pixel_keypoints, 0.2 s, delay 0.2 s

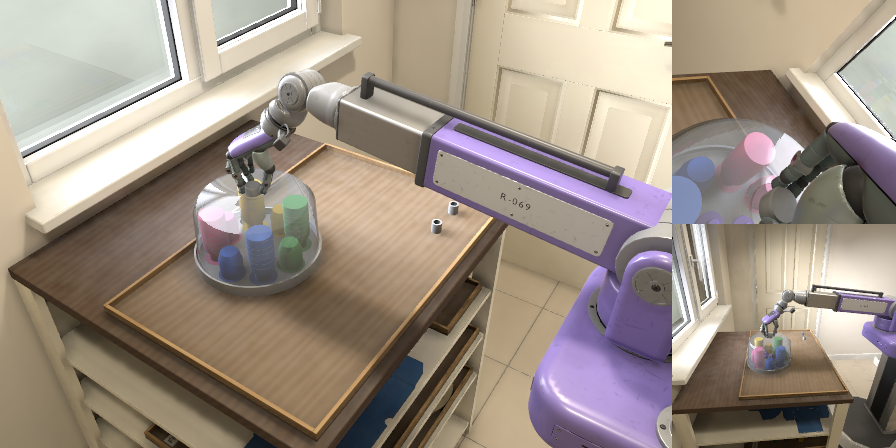R -162 -72 1212, 4 79 61, -97 -11 20, 25, tips 15 26 122, 21 65 123, 4 67 123, -13 60 120, -28 61 108. Base. Camera 856, -3 -79 -61

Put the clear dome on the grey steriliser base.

R406364505421447506406444503t502515495i500489498m500497499r500500500l500500500 B500500500
